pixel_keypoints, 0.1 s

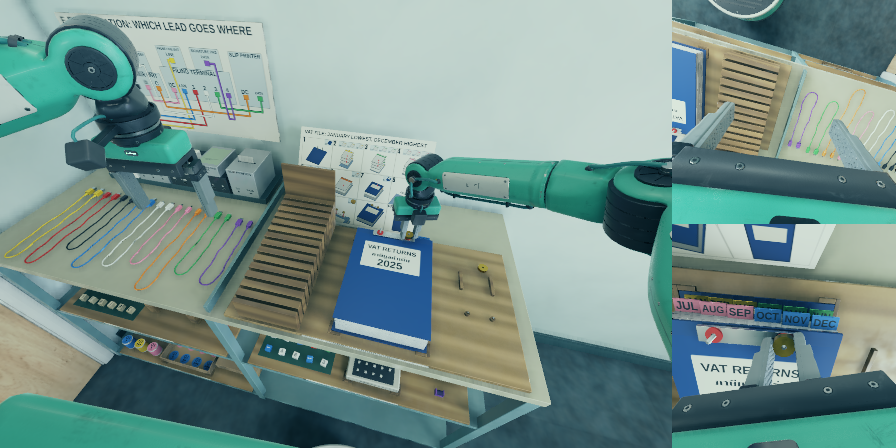R 208 27 794, 0 71 71, 100 -2 2, 23. L -260 -32 451, 0 71 70, -99 -11 11, 110. Base. Camera 675, 0 -71 -70

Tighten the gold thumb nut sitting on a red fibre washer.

R580466499568511504575515495 L303366500303463500377476500 B500500500
